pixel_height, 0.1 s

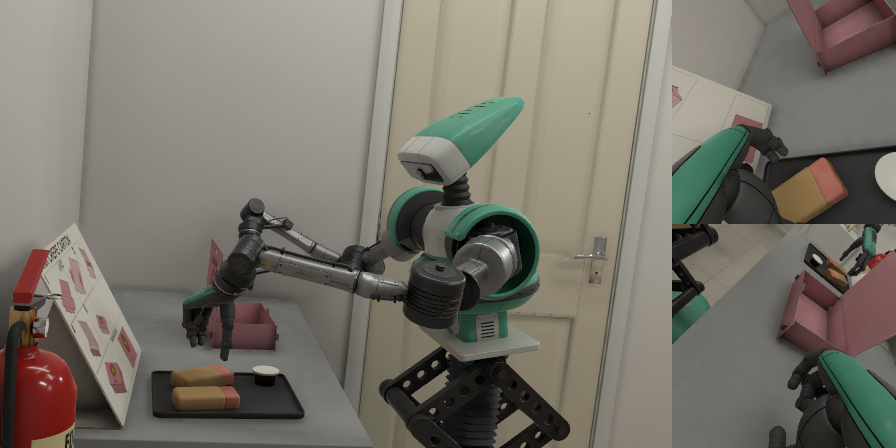R -187 436 2065, -1 100 5, 8 5 -100, 27, tips 16 17 106, 16 76 108, 6 43 75, -10 40 66, -22 39 60. L -193 417 1430, -1 100 0, 67 1 -74, 76, tips 15 -1 124, 23 -93 125, 6 -92 125, -10 -40 66, -22 -39 60. Base. Camera 498, 1 11 99, 99 -10 0

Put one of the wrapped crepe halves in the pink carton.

R249288062500500500499t500500501i500500500m500500500r500500500l500500500 L208349072500500500496t500497500i500504500m500502500r500500500l500500500 B500500500
